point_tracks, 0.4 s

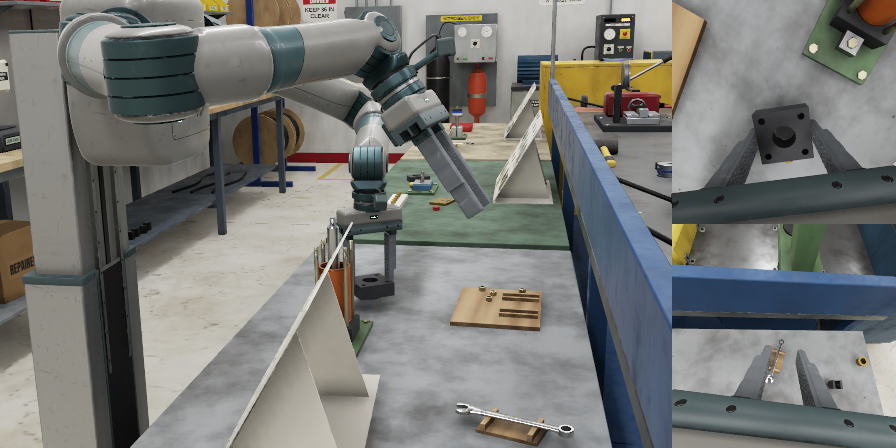R 187 -28 1086, 56 83 -2, -36 22 -91, 38. L 72 129 1688, 2 97 23, -93 11 -36, 76. Base. Camera 561, -3 -97 -23
0: (424.2, 128.4, 1.088)
1: (478.3, 198.1, 1.113)
2: (469.6, 206.7, 1.060)
10: (368.5, 228.8, 1.661)
11: (348.2, 287.7, 1.671)
12: (390.0, 281.5, 1.705)
base: (0.000, 0.000, 0.000)

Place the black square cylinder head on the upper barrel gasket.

0: (423.3, 128.1, 1.088)
1: (477.5, 197.7, 1.113)
2: (468.8, 206.3, 1.060)
10: (363.8, 180.1, 1.612)
11: (347.5, 241.7, 1.616)
12: (381.1, 235.0, 1.663)
